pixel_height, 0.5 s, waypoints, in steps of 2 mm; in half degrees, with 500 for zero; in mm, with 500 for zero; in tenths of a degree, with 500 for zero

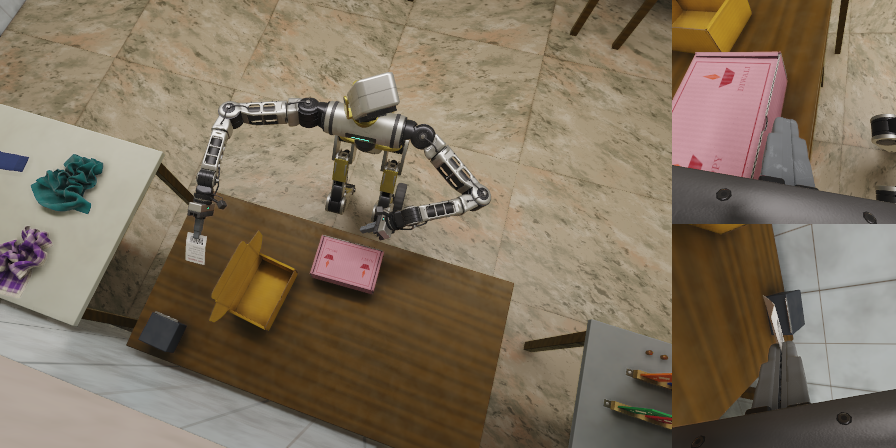R -589 1445 466, -23 42 -88, -10 -91 -41, 0. L 17 1520 500, -78 63 -2, 26 34 91, 0. Base. Camera 2440, -5 94 33, 100 6 0

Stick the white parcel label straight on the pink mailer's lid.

R227194542500471499500 L373258464500500500500
